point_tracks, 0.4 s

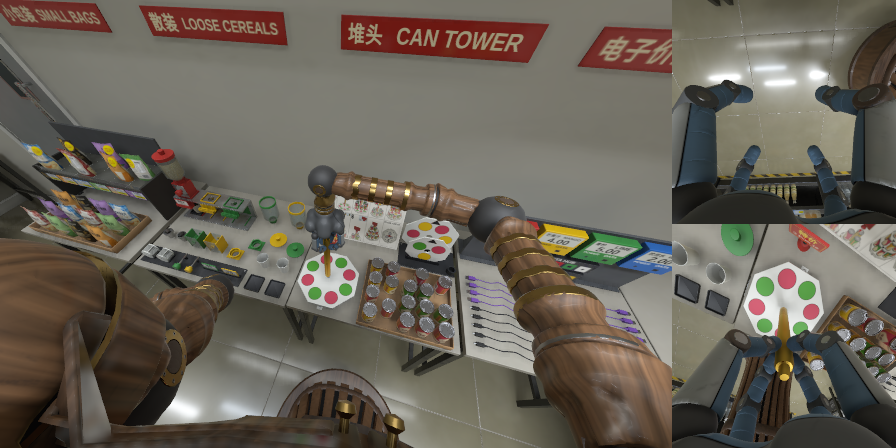R -34 71 804, 0 65 76, 84 41 -35, 18, tips 0 -18 177, 19 0 177, 0 19 177, -19 0 177. L -749 476 783, 0 65 76, 89 -34 29, 120, tips 0 70 179, 69 0 179, 0 -69 179, -69 0 179. Base. Camera 933, 0 -65 -76
0: (324.4, 220.7, 0.713)
1: (321.3, 240.4, 0.811)
2: (330.0, 245.0, 0.797)
3: (0.000, -0.018, 0.177)
4: (0.019, 0.000, 0.177)
5: (0.000, 0.019, 0.177)
6: (-0.019, 0.000, 0.177)
10: (92.5, 351.9, 0.692)
11: (143.7, 349.0, 0.804)
12: (96.7, 369.9, 0.763)
13: (0.000, 0.070, 0.179)
14: (0.069, 0.000, 0.179)
15: (0.000, -0.069, 0.179)
16: (-0.069, 0.000, 0.179)
base: (0.000, 0.000, 0.000)

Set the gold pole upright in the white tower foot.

0: (325.1, 222.4, 0.717)
1: (323.6, 242.6, 0.813)
2: (328.8, 245.4, 0.805)
3: (0.000, 0.007, 0.160)
4: (-0.018, -0.001, 0.150)
5: (0.000, -0.018, 0.150)
6: (0.018, 0.001, 0.150)
10: (92.5, 351.9, 0.692)
11: (143.8, 348.9, 0.803)
12: (96.7, 369.9, 0.762)
14: (0.070, 0.000, 0.179)
15: (0.000, -0.070, 0.179)
16: (-0.070, 0.000, 0.179)
